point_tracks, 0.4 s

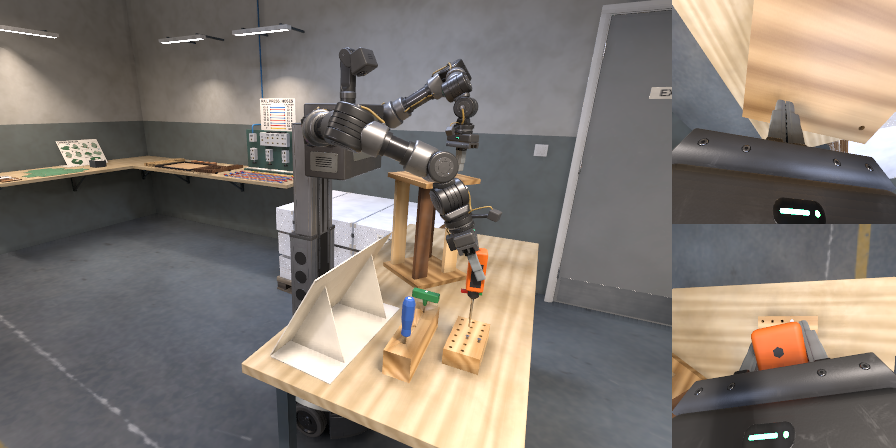R 363 120 935, 41 90 14, -30 29 -91, 42. L 450 -206 1347, -1 95 30, -45 -27 85, 0. Base. Camera 636, 1 -95 -30
0: (461.2, 227.8, 0.917)
1: (477.9, 265.6, 0.963)
2: (479.0, 275.4, 0.906)
10: (462.1, 132.8, 1.311)
11: (456.4, 166.2, 1.355)
12: (460.4, 167.0, 1.338)
base: (0.000, 0.000, 0.000)

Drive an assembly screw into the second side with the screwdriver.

0: (461.0, 228.2, 0.917)
1: (477.8, 266.7, 0.958)
2: (478.8, 275.0, 0.911)
10: (462.0, 132.7, 1.312)
11: (455.8, 166.1, 1.358)
12: (460.8, 167.0, 1.337)
